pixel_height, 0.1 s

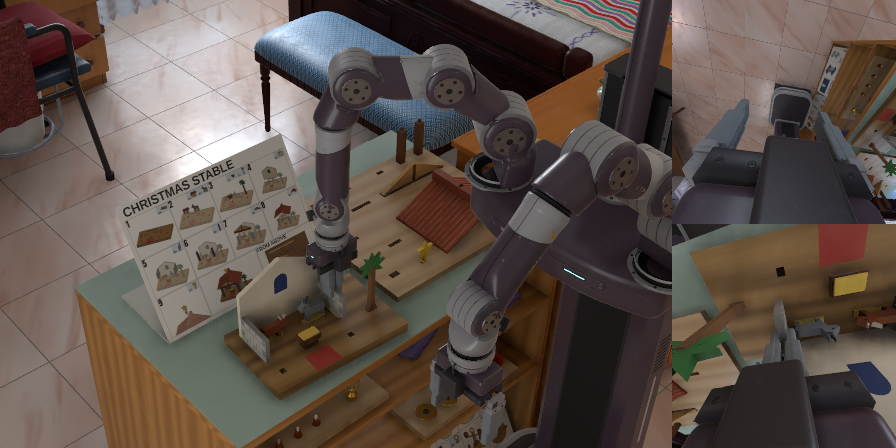R -10 1433 1615, 0 100 0, -80 0 -60, 9. L 197 1230 1090, 0 100 0, -66 0 75, 94. Base. Camera 1523, 0 62 79, 100 0 0

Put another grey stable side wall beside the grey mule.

R331290083500500500491 L463414293500500500500 B500500500
